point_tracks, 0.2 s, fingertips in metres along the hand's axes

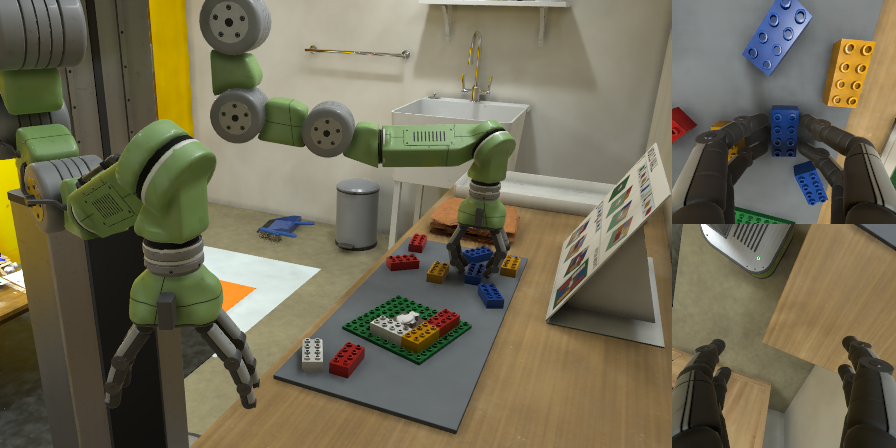R -170 182 669, -2 94 35, 100 1 3, 126, tips 18 -74 147, 18 74 147, -18 74 147, -18 -74 147. L 286 86 1221, -2 94 35, 93 15 -33, 34, tips 19 25 146, 18 -25 146, -18 -26 146, -18 25 146. Base. Camera 1333, 2 -94 -35
0: (176.0, 289.3, 0.627)
1: (117.6, 385.2, 0.667)
2: (248.9, 386.2, 0.671)
3 thumb: (0.018, -0.074, 0.147)
4 index: (0.018, 0.074, 0.147)
5 middle: (-0.018, 0.074, 0.147)
6 ring: (-0.018, -0.074, 0.147)
10: (481.3, 209.5, 1.179)
11: (488.4, 267.3, 1.212)
12: (461.5, 262.8, 1.230)
13 thumb: (0.019, 0.025, 0.146)
14 index: (0.018, -0.025, 0.146)
15 middle: (-0.018, -0.026, 0.146)
16 ring: (-0.018, 0.025, 0.146)
base: (0.000, 0.000, 0.000)

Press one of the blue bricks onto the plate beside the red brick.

0: (175.9, 289.3, 0.627)
1: (117.6, 385.1, 0.667)
2: (249.0, 386.1, 0.671)
10: (480.9, 212.0, 1.181)
11: (486.4, 269.4, 1.215)
12: (463.1, 265.5, 1.230)
13 thumb: (0.019, 0.021, 0.146)
14 index: (0.018, -0.021, 0.146)
15 middle: (-0.018, -0.022, 0.146)
16 ring: (-0.018, 0.022, 0.146)
